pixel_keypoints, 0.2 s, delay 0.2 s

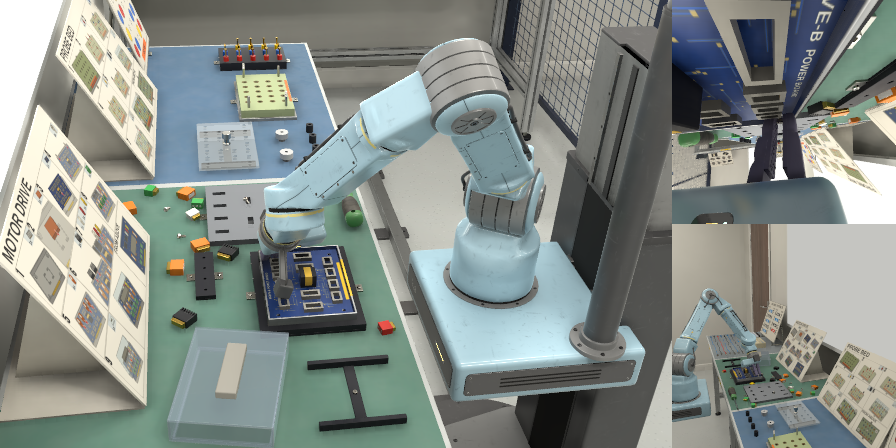R -112 48 1418, -27 38 88, -91 19 -36, 8. Base. Camera 852, 4 -84 -54

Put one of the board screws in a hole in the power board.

R447500500444538502420546498
